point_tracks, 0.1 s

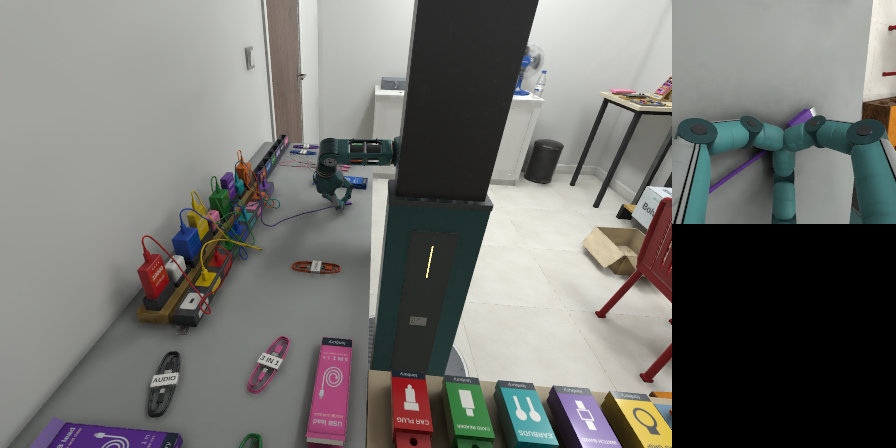R 24 -68 1199, 41 63 66, 79 11 -60, 0, tips 0 -8 136, 6 3 135, -7 4 136. Base. Camera 580, 1 -85 -53
0: (327.1, 178.2, 1.121)
1: (339.7, 203.0, 1.205)
2: (344.4, 203.4, 1.193)
3: (0.000, -0.008, 0.136)
4: (0.006, 0.003, 0.135)
5: (-0.007, 0.004, 0.136)
base: (0.000, 0.000, 0.000)

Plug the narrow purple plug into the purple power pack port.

0: (327.4, 175.1, 1.115)
1: (340.1, 200.2, 1.200)
2: (344.8, 200.6, 1.188)
3: (0.000, -0.005, 0.134)
4: (0.003, 0.001, 0.133)
5: (-0.004, 0.002, 0.133)
